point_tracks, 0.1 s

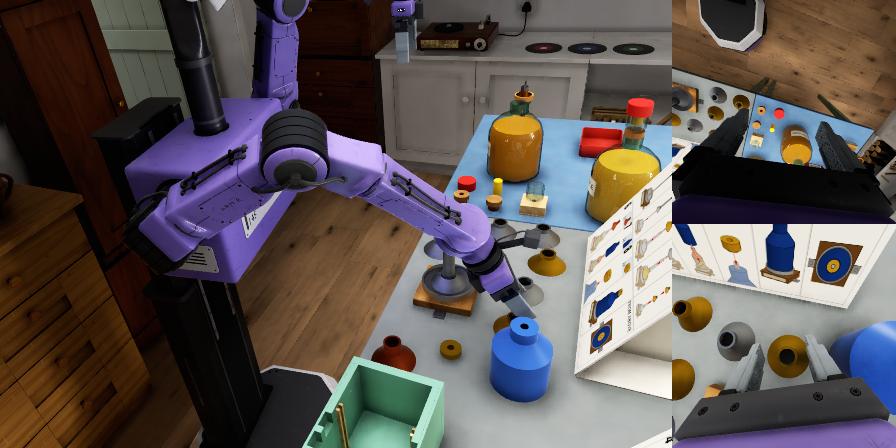R 344 145 977, 63 65 43, -1 56 -83, 58. L 175 -427 1296, 11 82 55, 29 -56 78, 94. Base. Camera 768, -11 -83 -55
0: (487.3, 261.5, 0.926)
1: (514.3, 287.2, 1.009)
2: (526.2, 315.9, 0.944)
10: (404.1, -1.5, 1.229)
11: (410.1, 43.3, 1.340)
12: (401.6, 57.4, 1.252)
base: (0.000, 0.000, 0.000)

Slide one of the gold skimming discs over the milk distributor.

0: (486.7, 264.7, 0.929)
1: (513.6, 290.1, 1.013)
2: (525.4, 318.9, 0.948)
10: (404.2, -1.5, 1.229)
11: (410.1, 43.3, 1.340)
12: (401.6, 57.4, 1.252)
base: (0.000, 0.000, -0.001)
